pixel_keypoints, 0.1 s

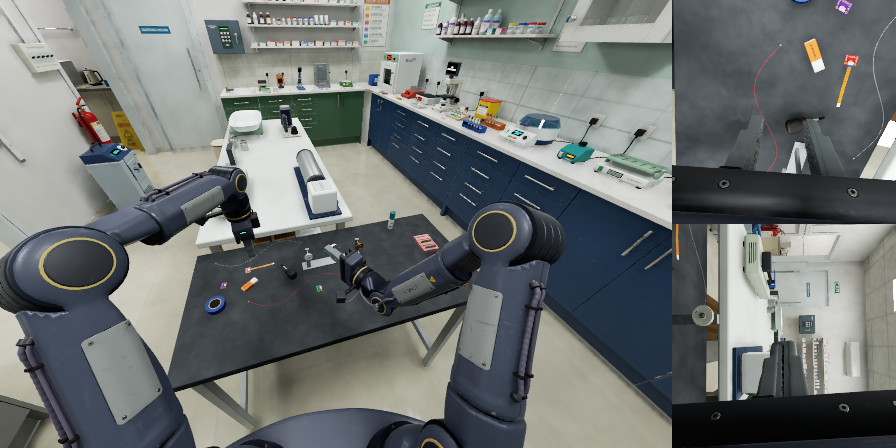R -21 80 689, -67 -47 57, -5 -74 -67, 0. L -257 71 672, 0 77 64, -41 -58 70, 38. Base. Camera 1540, 0 -77 -64

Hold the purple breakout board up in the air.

R520572501492540501492534501 L387491529399527525399546525 B500500500
